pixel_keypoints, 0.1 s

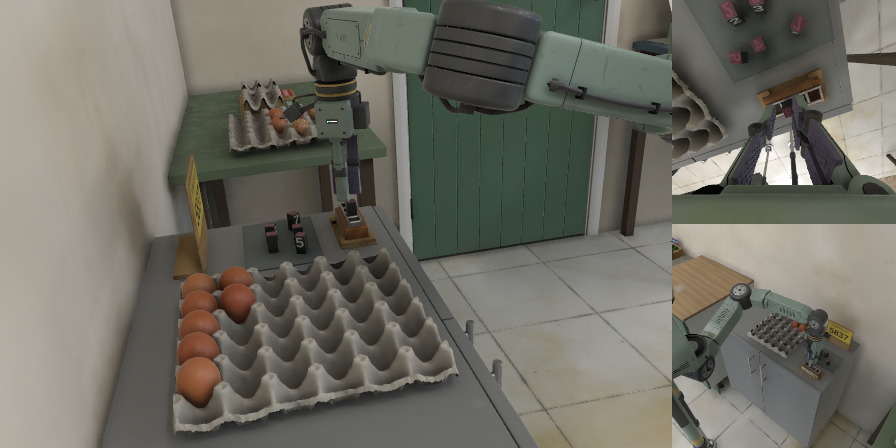R 14 -60 981, 9 91 41, 22 -42 88, 21. Base. Camera 435, -9 -91 -41

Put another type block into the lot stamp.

R495337495495452498509440492 B500500500
